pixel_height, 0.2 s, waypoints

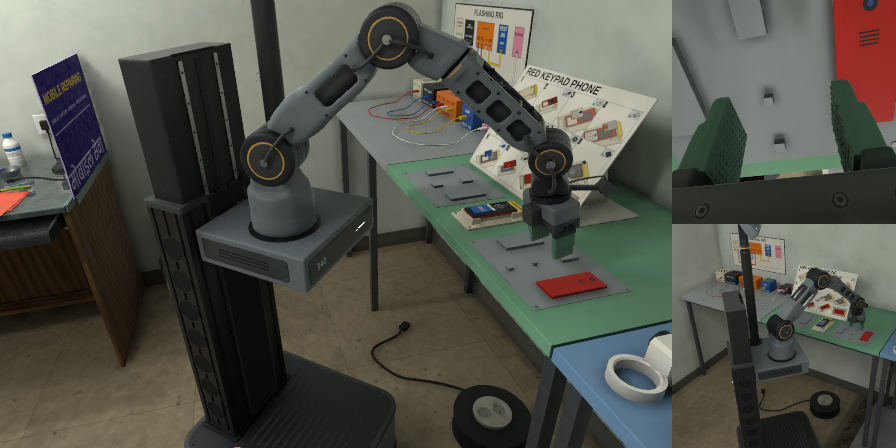R 390 476 766, 19 98 5, 22 0 -97, 60. Base. Camera 540, -3 48 88, 100 6 0

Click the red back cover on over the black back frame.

R565259049503501488500 B500500500
